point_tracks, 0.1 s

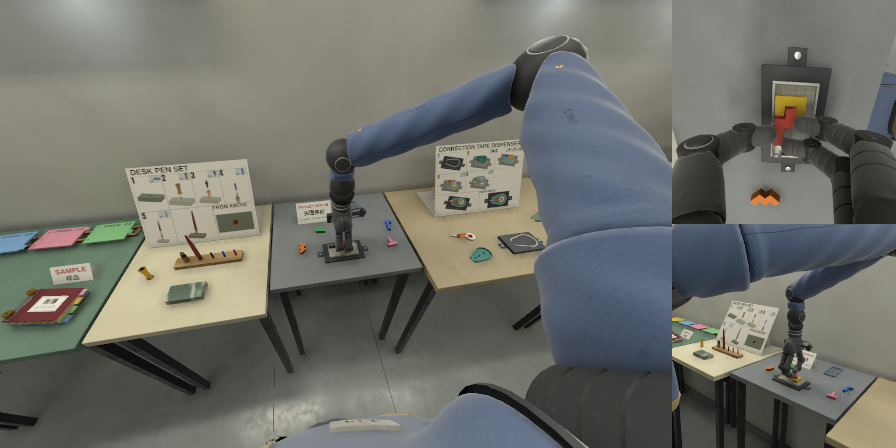R 20 76 845, 1 73 68, 17 67 -72, 11, tips 0 -20 159, 15 20 161, -15 8 160. Camera 1445, 0 -73 -68
0: (340.5, 219.4, 0.764)
1: (339.5, 240.0, 0.857)
2: (341.0, 246.1, 0.834)
3: (0.000, -0.020, 0.159)
4: (0.015, 0.020, 0.161)
5: (-0.015, 0.008, 0.160)

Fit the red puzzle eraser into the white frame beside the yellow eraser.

0: (340.8, 219.5, 0.765)
1: (339.9, 241.1, 0.854)
2: (340.9, 245.0, 0.840)
3: (0.000, -0.014, 0.156)
4: (0.015, 0.014, 0.158)
5: (-0.015, 0.004, 0.158)
